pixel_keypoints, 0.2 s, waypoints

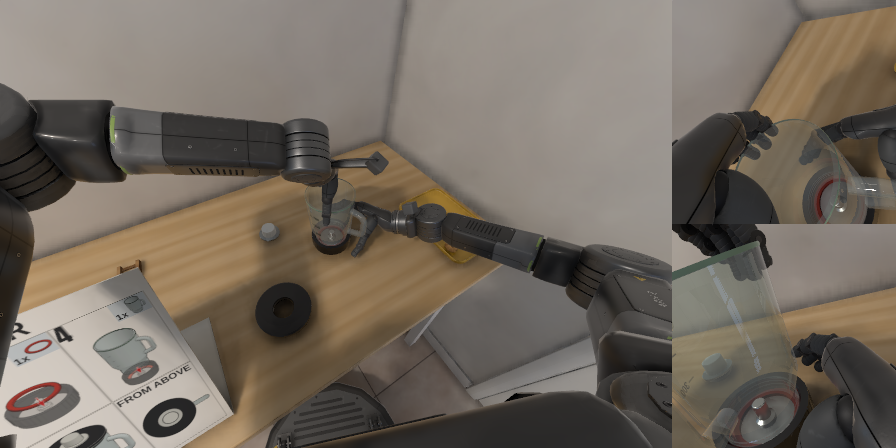R 12 18 663, -82 55 19, -42 -78 46, 96, tips 15 -25 116, 21 119 116, 4 120 118, -12 119 114, -28 116 93. L -16 -50 562, 1 64 76, -8 76 -64, 96, tips 16 8 123, 21 -115 118, 4 -111 125, -12 -106 122, -28 -103 103. Base. Head -10 49. Camera 543, 0 -65 -76

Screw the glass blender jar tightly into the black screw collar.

R535474496506540496489487496t500500499i500499500r500501499l500501499 L489402513478493522502448498t496470501i497529508m501524502r502507502l500499500 B500500500
